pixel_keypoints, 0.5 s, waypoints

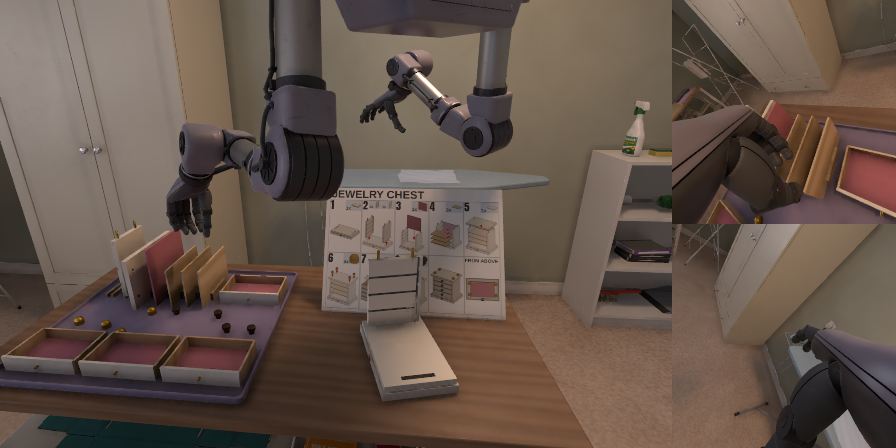R 150 -302 1208, 1 89 46, -62 -35 70, 96, tips 15 -37 107, 29 132 104, 5 133 105, -19 133 102, -45 125 81. L -306 11 861, 7 95 30, 69 18 -70, 28, tips 15 -25 125, 22 -68 126, 5 -68 125, -13 -68 122, -33 -69 110. Base. Camera 1329, -2 -94 -35

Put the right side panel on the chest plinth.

R547299499559363499533354499t500499499i500500499m500500499r500500500l499501500 L357429500372510497361503502t500500500i500500500m500500500r500500500l500500500 B540534542
